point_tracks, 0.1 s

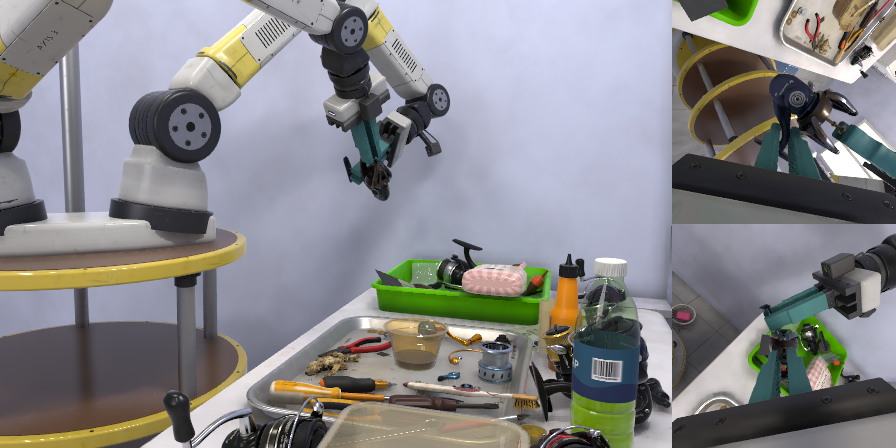R 65 -131 1134, 24 68 69, 72 -60 34, 11. L 45 -100 1209, -60 63 -49, 10 -55 -83, 13. Camera 314, 1 -99 -12
0: (355.8, 99.3, 1.052)
1: (363.9, 157.1, 1.129)
2: (375.6, 147.8, 1.140)
10: (391.1, 138.4, 1.268)
11: (358.9, 167.3, 1.195)
12: (356.8, 177.8, 1.223)

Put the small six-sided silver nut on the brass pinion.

0: (357.2, 102.4, 1.055)
1: (366.4, 158.2, 1.135)
2: (374.0, 152.3, 1.142)
10: (391.2, 138.2, 1.269)
11: (358.6, 169.3, 1.201)
12: (357.3, 175.5, 1.218)
